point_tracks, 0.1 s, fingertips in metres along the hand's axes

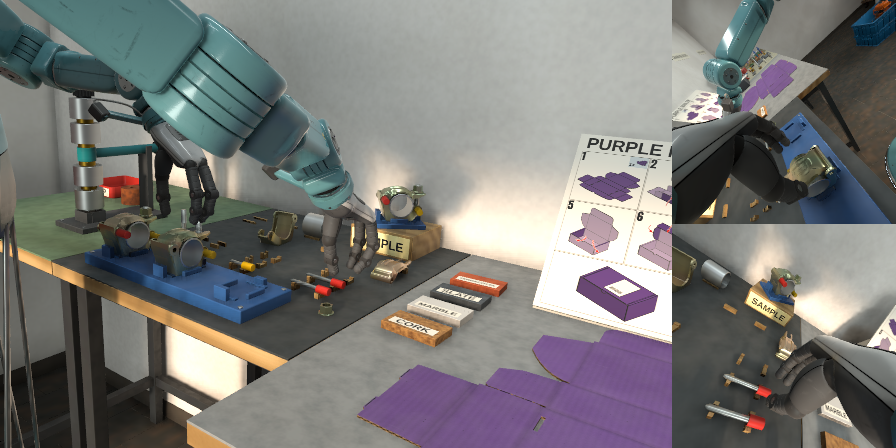R 13 64 892, -12 93 34, 76 -14 64, 25, tips 15 27 124, 21 67 126, 4 67 125. L -242 -21 883, -7 97 22, -84 -17 52, 56, tips 15 -11 124, 24 -83 126, 6 -82 125. Base. Camera 335, 6 -97 -25
0: (353.2, 191.5, 0.851)
1: (332.5, 266.3, 0.877)
2: (354.0, 261.1, 0.906)
3 thumb: (0.015, 0.027, 0.124)
4 index: (0.021, 0.067, 0.126)
5 middle: (0.004, 0.067, 0.125)
10: (181.1, 132.5, 0.857)
11: (164.2, 205.9, 0.903)
12: (198.0, 213.8, 0.864)
13 thumb: (0.015, -0.011, 0.124)
14 index: (0.024, -0.083, 0.126)
15 middle: (0.006, -0.082, 0.125)
base: (0.000, 0.000, 0.000)

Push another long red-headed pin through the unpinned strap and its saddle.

0: (351.5, 201.5, 0.857)
1: (331.0, 275.6, 0.883)
2: (352.5, 270.1, 0.912)
3 thumb: (0.016, 0.027, 0.124)
10: (181.1, 132.6, 0.857)
11: (164.1, 205.9, 0.903)
12: (198.1, 213.8, 0.863)
